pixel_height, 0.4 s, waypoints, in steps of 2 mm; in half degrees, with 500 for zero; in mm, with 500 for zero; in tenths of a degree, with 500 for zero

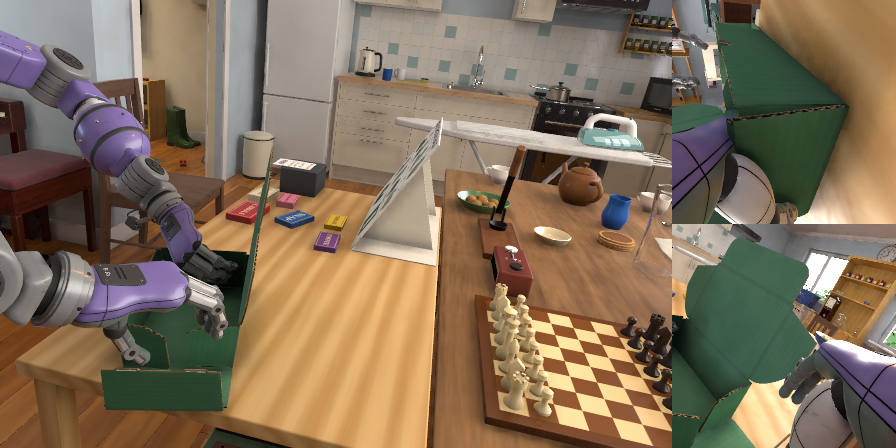R -148 332 456, 22 92 33, 77 -37 52, 60, tips 15 11 124, 21 84 125, 4 87 125, -13 88 122. L -158 418 771, 78 60 19, -18 -8 98, 5, tips 12 -36 123, 21 -57 124, 4 -56 124, -13 -56 122. Base. Camera 1230, 4 36 93, 99 -11 0

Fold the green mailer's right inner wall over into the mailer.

R172392423519543499483t500514499i500492499m500493499r500493500 L223274403500500498495t502489496i500502499m501504498r500502499 B500500500
